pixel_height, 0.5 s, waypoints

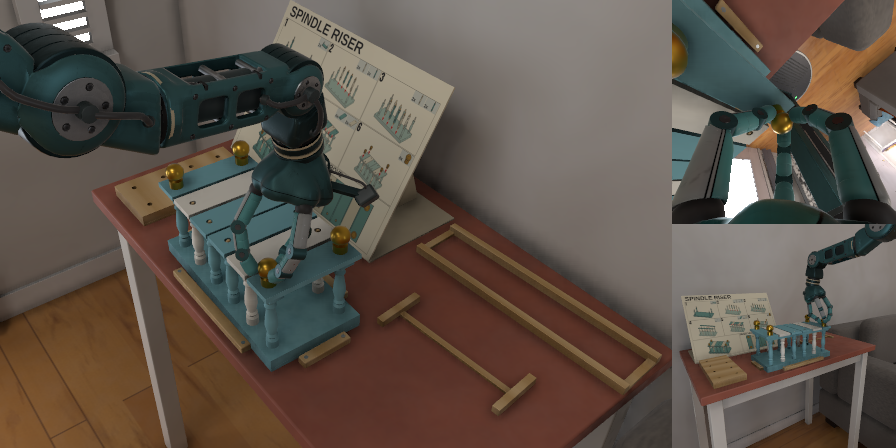R -73 600 673, -26 89 -38, -50 -45 -74, 21, tips 0 -20 152, 14 8 150, -19 11 154. Base. Camera 763, 1 62 78, 100 -1 0

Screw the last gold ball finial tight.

R269253182500500500516t500490500i510506500m491505499 B500500500
